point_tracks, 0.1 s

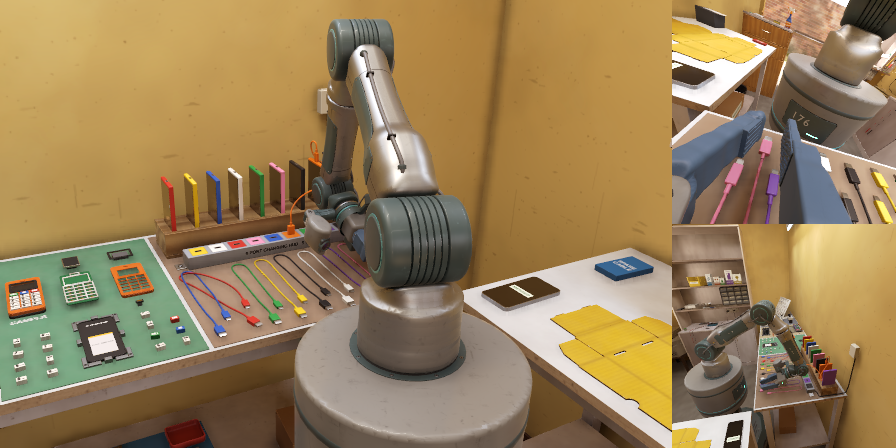R 94 88 1263, 41 65 -64, -89 11 -45, 24. Base. Camera 622, 3 -92 -39
0: (356.7, 227.8, 1.340)
1: (392.5, 266.3, 1.273)
2: (373.2, 269.5, 1.253)
base: (0.000, 0.000, 0.000)

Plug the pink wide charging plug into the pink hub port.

0: (356.7, 231.9, 1.340)
1: (393.2, 269.7, 1.272)
2: (373.9, 273.5, 1.252)
